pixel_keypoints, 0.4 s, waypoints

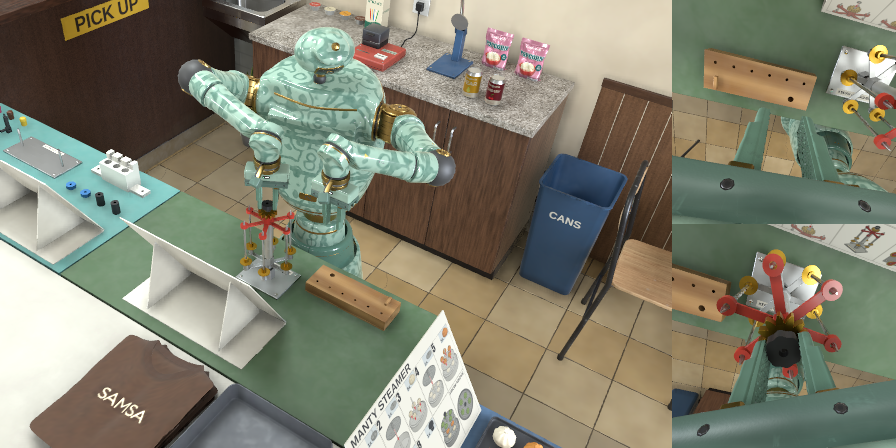R -182 -53 1758, -6 76 65, -100 -7 -1, 29. L -7 -6 1682, -5 78 63, -84 -37 39, 28. Base. Camera 1356, 6 -77 -63

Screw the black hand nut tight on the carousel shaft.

R431414500433472496429466504 L498438500 B500500500
